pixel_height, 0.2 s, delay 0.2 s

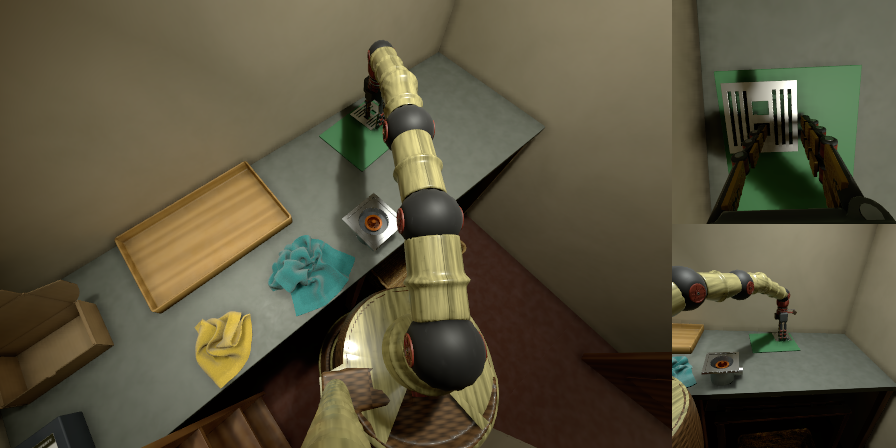R 153 886 873, 4 100 5, 70 1 -71, 54. Base. Head -6 65. Camera 927, 0 91 42, 100 0 0

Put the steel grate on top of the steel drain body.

R373118037500500500500 B500500500
